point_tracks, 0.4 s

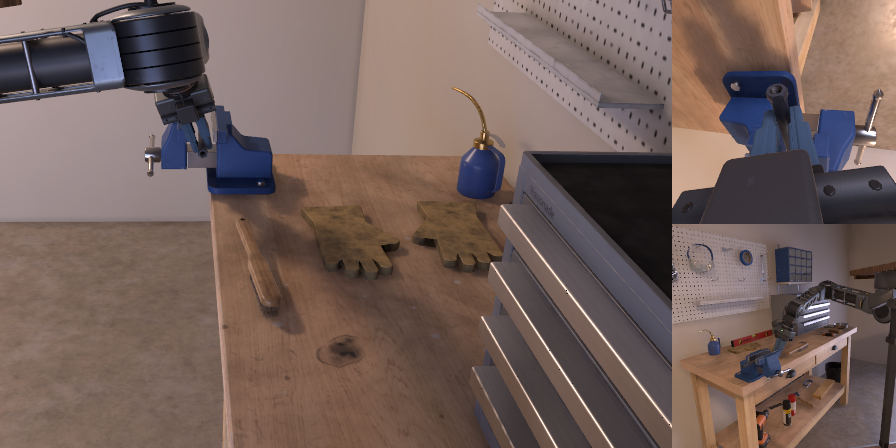R -245 -150 1576, 17 68 71, -96 28 -3, 14. Camera 1571, 8 -89 -44
0: (180.0, 87.9, 1.491)
1: (208.8, 137.9, 1.576)
2: (191.0, 143.0, 1.575)

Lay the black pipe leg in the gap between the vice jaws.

0: (179.1, 106.7, 1.510)
1: (204.2, 155.8, 1.596)
2: (193.5, 158.9, 1.595)
